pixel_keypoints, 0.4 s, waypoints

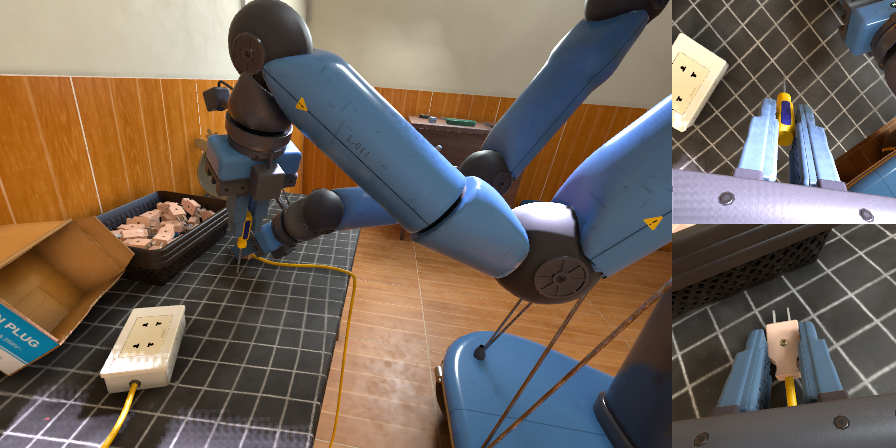R -193 50 693, -76 32 56, 46 -33 82, 26. L -123 -2 444, -29 71 65, 81 -18 56, 15. Camera 879, 7 -91 -40

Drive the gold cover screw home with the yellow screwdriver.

R452508486410538503417532473 L413370571413484538399486562
